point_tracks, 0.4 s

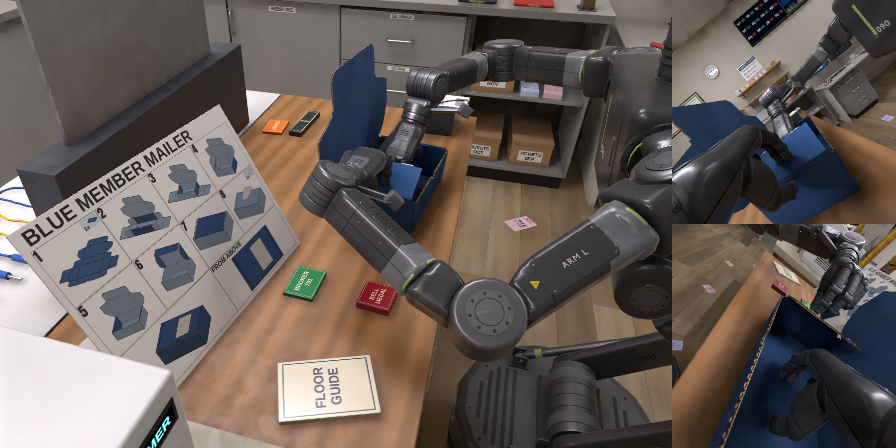R 150 -86 1162, 0 81 59, -57 48 -66, 52, tips 15 13 124, 24 80 126, 6 80 125, -10 40 66, -21 39 60. L 81 -70 1005, 23 38 90, -35 89 -28, 29, tips 15 -25 124, 24 -69 125, 7 -68 125, -10 -40 66, -21 -39 59. Base. Camera 637, 0 -81 -59
0: (406.5, 135.7, 1.092)
1: (409.6, 177.5, 1.186)
2: (394.0, 191.4, 1.139)
3: (0.015, 0.013, 0.124)
4: (0.024, 0.080, 0.126)
5: (0.006, 0.080, 0.125)
6: (-0.010, 0.040, 0.066)
7: (-0.021, 0.039, 0.060)
10: (365.8, 156.3, 0.897)
11: (372.5, 197.9, 0.998)
12: (380.8, 175.8, 1.012)
13: (0.015, -0.025, 0.124)
14: (0.024, -0.069, 0.125)
15: (0.007, -0.068, 0.125)
16: (-0.010, -0.040, 0.066)
17: (-0.021, -0.039, 0.059)
base: (0.000, 0.000, 0.000)

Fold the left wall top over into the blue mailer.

0: (406.7, 141.7, 1.103)
1: (409.3, 183.6, 1.195)
2: (394.7, 196.6, 1.149)
3: (0.014, 0.017, 0.124)
4: (0.024, 0.080, 0.125)
7: (-0.021, 0.039, 0.059)
10: (375.2, 149.4, 0.926)
11: (374.8, 203.0, 1.006)
12: (383.7, 184.9, 1.032)
15: (0.007, -0.069, 0.125)
16: (-0.010, -0.040, 0.065)
